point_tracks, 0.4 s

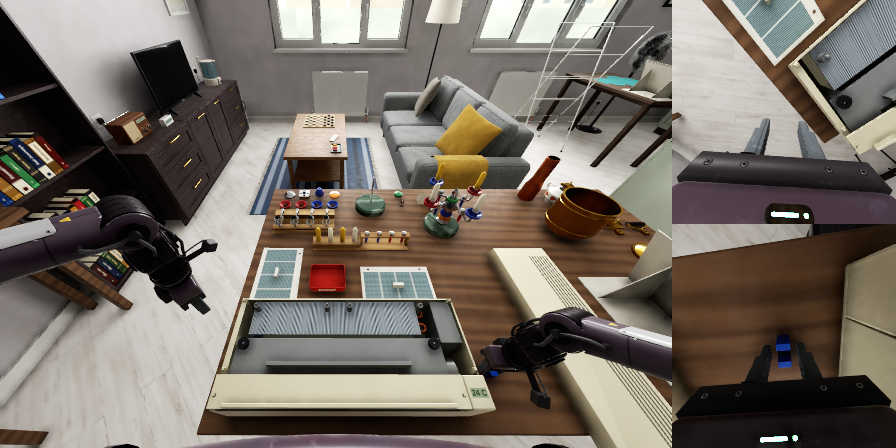R 430 400 625, 0 70 71, -100 -2 3, 36. L -341 197 567, 0 70 71, 71 50 -50, 40. Base. Head 0 45. Camera 754, 0 -70 -71
0: (514.7, 355.1, 0.539)
1: (500.6, 368.0, 0.624)
2: (480.0, 367.2, 0.625)
10: (175.2, 275.5, 0.482)
11: (204.3, 309.5, 0.552)
12: (194.7, 293.4, 0.582)
base: (0.000, 0.000, 0.000)
head: (-0.001, 0.786)

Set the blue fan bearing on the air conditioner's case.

0: (514.4, 354.7, 0.540)
1: (493.7, 367.6, 0.625)
2: (486.4, 367.3, 0.625)
10: (175.2, 275.4, 0.482)
11: (204.3, 309.4, 0.552)
12: (194.7, 293.3, 0.582)
